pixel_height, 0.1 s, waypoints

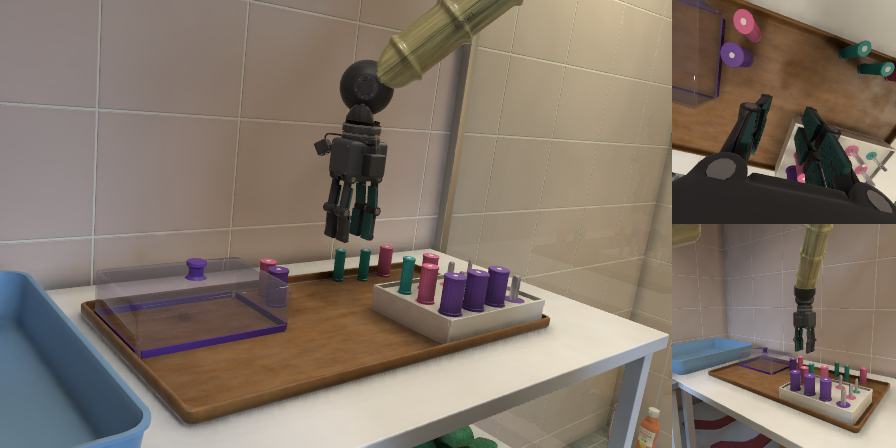R 49 226 1026, 0 100 1, 78 0 63, 42. Camera 372, 2 21 98, 99 -11 0

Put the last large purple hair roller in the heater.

R318231136501500500500
